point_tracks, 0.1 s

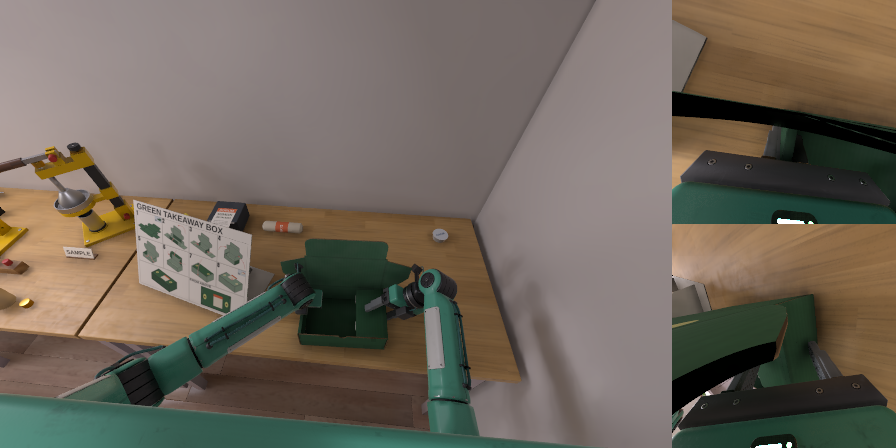R 127 261 824, -62 50 61, 78 45 43, 70. L -95 253 892, 1 40 92, 100 5 -3, 9. Base. Camera 1732, 0 -67 -74
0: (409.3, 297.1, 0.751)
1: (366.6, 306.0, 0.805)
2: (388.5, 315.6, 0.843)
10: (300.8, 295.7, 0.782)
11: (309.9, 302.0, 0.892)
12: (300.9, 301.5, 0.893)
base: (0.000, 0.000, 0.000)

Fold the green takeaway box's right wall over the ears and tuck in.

0: (402.0, 297.7, 0.757)
1: (363.7, 309.5, 0.821)
2: (388.3, 317.0, 0.851)
10: (301.3, 296.6, 0.782)
11: (309.1, 301.8, 0.892)
12: (302.9, 301.5, 0.893)
